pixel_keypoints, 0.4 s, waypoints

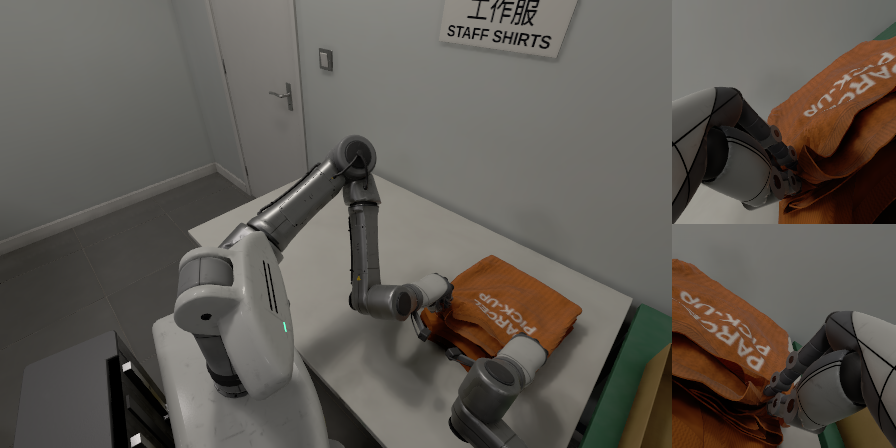R 404 306 732, 37 54 76, 72 -68 13, 0, tips 17 43 134, 26 54 136, 2 51 135, -12 50 131. L 281 214 866, 37 53 76, -73 68 -12, 0, tips 17 -41 135, 26 -56 136, 5 -55 137, -11 -52 132. Base. Camera 792, -2 -78 -63

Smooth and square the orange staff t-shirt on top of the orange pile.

R681684498t505539479i492476488m503490493r500502501 L596596498t506459478i494524488m500515492 B500500500
